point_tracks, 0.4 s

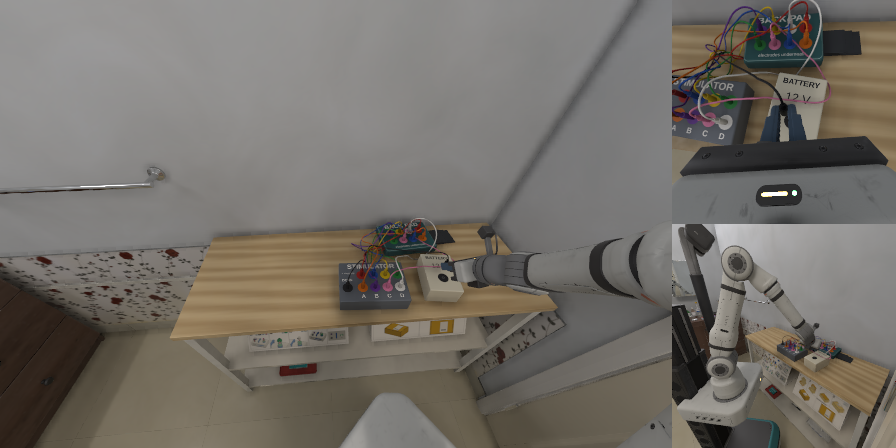R 325 121 648, -20 12 97, 97 -13 22, 10. Base. Head 46 43. Camera 663, 0 -73 -68
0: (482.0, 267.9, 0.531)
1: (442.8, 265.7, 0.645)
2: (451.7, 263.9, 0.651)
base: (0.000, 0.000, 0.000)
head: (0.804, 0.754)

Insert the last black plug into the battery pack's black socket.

0: (484.7, 276.9, 0.537)
1: (446.5, 270.4, 0.652)
2: (452.5, 268.6, 0.657)
